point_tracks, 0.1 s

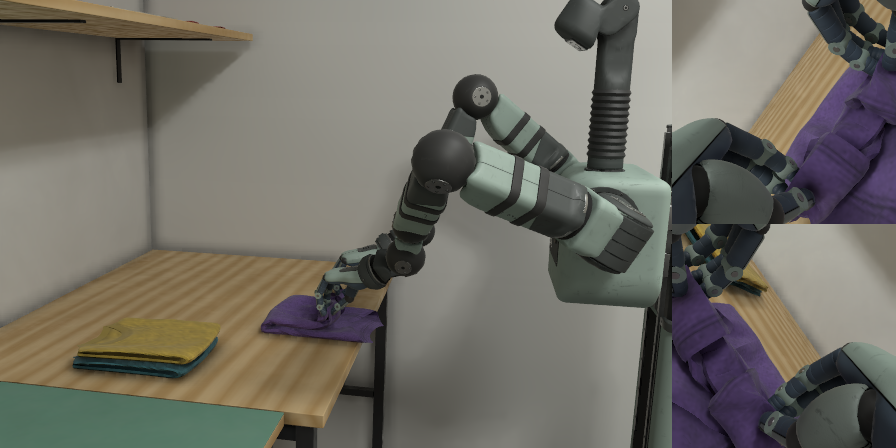R 15 141 1503, -38 91 16, -92 -36 -15, 0, tips 13 37 102, 15 50 105, 3 48 105, -11 44 102. L -10 163 1390, -34 87 36, 82 46 -34, 1, tips 16 -35 103, 19 -50 106, 3 -47 105, -11 -41 102. Base. Camera 497, 2 -98 -20
0: (364.6, 238.7, 1.483)
1: (346.6, 292.7, 1.504)
2: (337.8, 289.4, 1.501)
3: (0.013, 0.037, 0.102)
4: (0.015, 0.050, 0.105)
5: (0.003, 0.048, 0.105)
6: (-0.011, 0.044, 0.102)
10: (351.7, 254.8, 1.347)
11: (334.3, 310.9, 1.386)
12: (325.4, 305.4, 1.394)
13: (0.016, -0.035, 0.103)
14: (0.019, -0.050, 0.106)
15: (0.003, -0.047, 0.105)
16: (-0.011, -0.041, 0.102)
base: (0.000, 0.000, 0.000)

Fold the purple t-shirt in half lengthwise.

0: (364.7, 238.8, 1.484)
1: (346.6, 292.8, 1.504)
2: (337.7, 289.5, 1.501)
3: (0.016, 0.060, 0.090)
4: (0.016, 0.032, 0.098)
5: (0.004, 0.041, 0.102)
6: (-0.011, 0.045, 0.102)
10: (351.9, 254.8, 1.347)
11: (334.2, 310.8, 1.386)
12: (325.7, 305.5, 1.393)
13: (0.016, -0.060, 0.090)
14: (0.017, -0.030, 0.098)
15: (0.004, -0.039, 0.101)
